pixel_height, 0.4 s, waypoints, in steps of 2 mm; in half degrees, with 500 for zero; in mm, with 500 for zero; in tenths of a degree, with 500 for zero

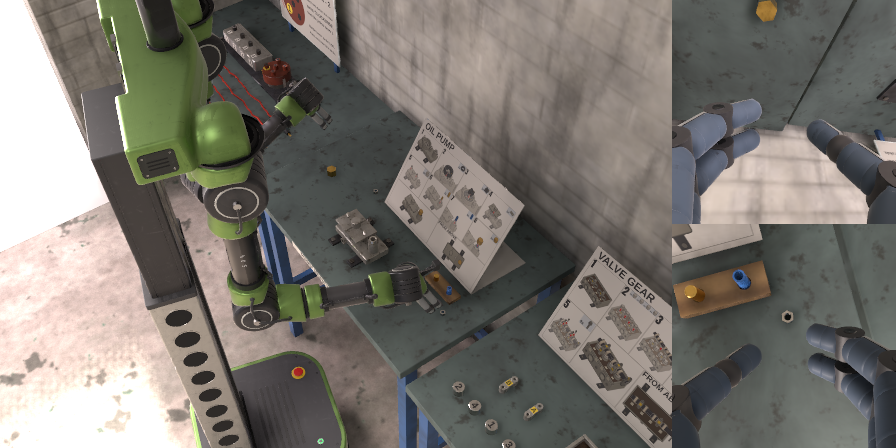R 121 1571 1131, 42 89 18, 38 0 -92, 31, tips 0 -25 145, 12 24 146, -12 24 146. L -162 1434 1701, 28 88 38, -69 -8 72, 32, tips 0 25 145, 12 -24 147, -12 -24 147. Base. Camera 2517, -6 75 66, 100 8 0

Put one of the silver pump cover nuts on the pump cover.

R429298471500501501499t500501500i500498500m500499500 L317117542500500500501t500500500i500501500m500500500 B500500500
